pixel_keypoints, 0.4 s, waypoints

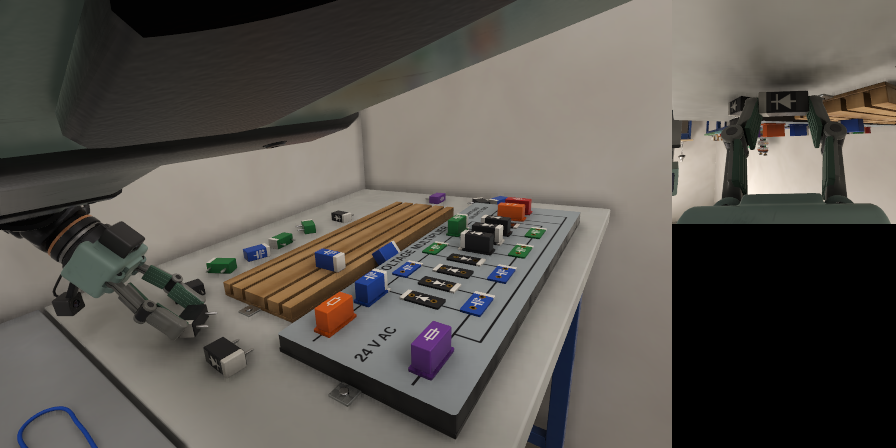R -193 112 469, 77 62 17, 4 -31 95, 45. Base. Camera 256, -9 -95 -30

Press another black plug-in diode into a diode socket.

R311462438381582512400539458
